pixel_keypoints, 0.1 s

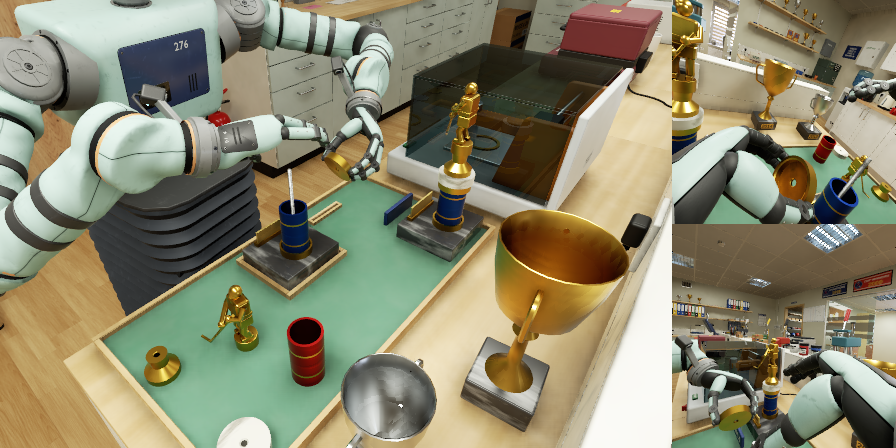R -65 -103 555, 34 5 94, 92 -25 -32, 81, tips 12 -10 104, 18 88 105, 3 89 105. L 9 -98 680, -64 74 -21, -72 -48 50, 48, tips 13 -9 105, 17 -69 105, 3 -69 105. Camera 1351, -1 -80 -60

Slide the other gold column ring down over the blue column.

R388340476418381484483342462t500500500i500500500m500500500 L548336492488389464512412479t501487499i500509499m501503500
